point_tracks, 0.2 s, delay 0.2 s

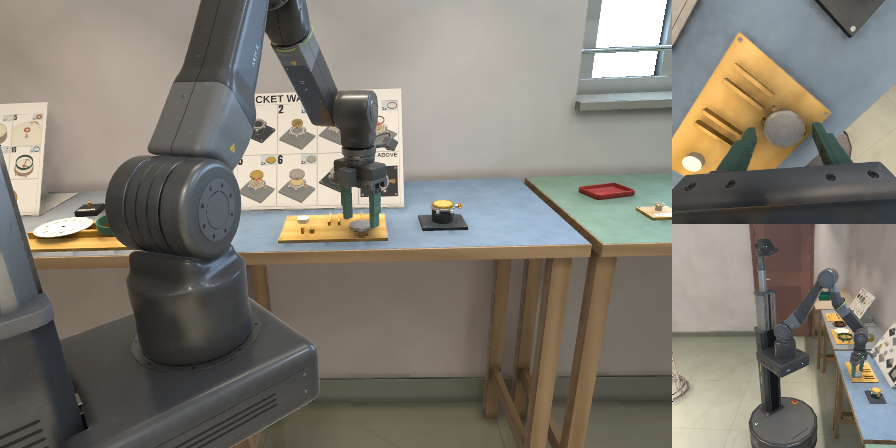R 53 -15 1045, 5 93 36, 68 24 -70, 68. Base. Camera 403, -4 -93 -36
0: (358.2, 160.8, 1.002)
1: (345.4, 211.5, 1.076)
2: (375.1, 221.0, 1.014)
base: (0.000, 0.000, 0.000)

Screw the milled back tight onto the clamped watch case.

0: (358.5, 163.7, 1.004)
1: (345.8, 214.1, 1.078)
2: (375.5, 223.6, 1.016)
